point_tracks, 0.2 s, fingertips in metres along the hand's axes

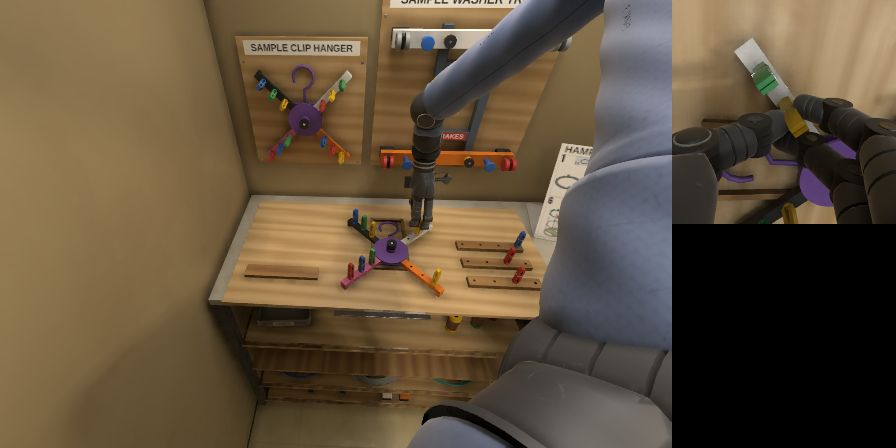R 251 -6 975, 3 84 54, 1 54 -84, 0, tips 0 -7 173, 15 16 177, -15 0 174. Base. Head -32 41. Camera 1545, 0 -74 -67
0: (420.1, 186.1, 0.909)
1: (414.9, 219.2, 0.983)
2: (416.3, 222.7, 0.966)
3 thumb: (0.000, -0.007, 0.173)
4 index: (0.015, 0.016, 0.177)
5 middle: (-0.015, 0.000, 0.174)
base: (0.000, 0.000, 0.000)
head: (-0.562, 0.720)

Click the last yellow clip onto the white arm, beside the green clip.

0: (420.1, 189.4, 0.915)
1: (414.6, 222.1, 0.988)
2: (416.0, 225.6, 0.971)
3 thumb: (0.000, 0.019, 0.158)
4 index: (0.015, -0.011, 0.166)
5 middle: (-0.015, -0.017, 0.164)
